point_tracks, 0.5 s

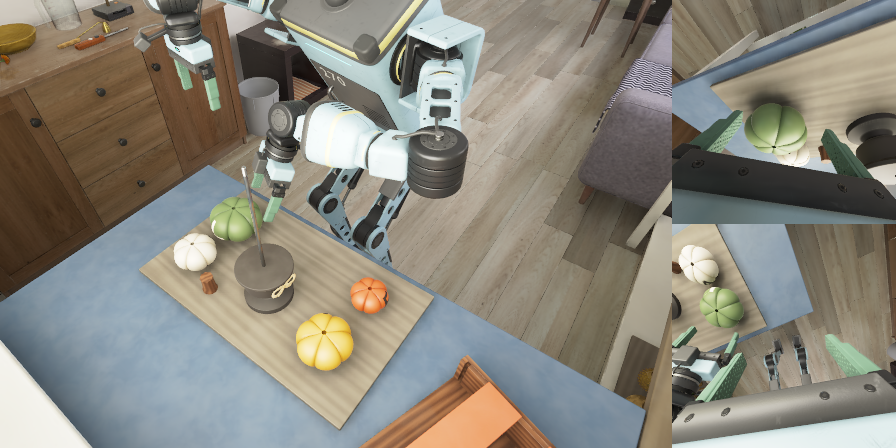R -300 -290 955, 1 69 73, -67 -53 51, 110. L -166 -57 977, -37 74 56, 34 67 -66, 110. Base. Camera 759, -1 -69 -73
0: (185.5, 38.2, 0.868)
1: (215.1, 103.8, 0.922)
2: (184.9, 81.6, 0.988)
10: (277.5, 154.1, 0.910)
11: (268.8, 217.0, 0.934)
12: (255.5, 180.6, 1.020)
base: (0.000, 0.000, 0.000)

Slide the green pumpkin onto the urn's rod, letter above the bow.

0: (185.3, 38.0, 0.868)
1: (215.0, 103.7, 0.921)
2: (184.8, 81.5, 0.988)
10: (266.2, 173.8, 0.941)
11: (257.9, 234.1, 0.966)
12: (245.7, 197.4, 1.051)
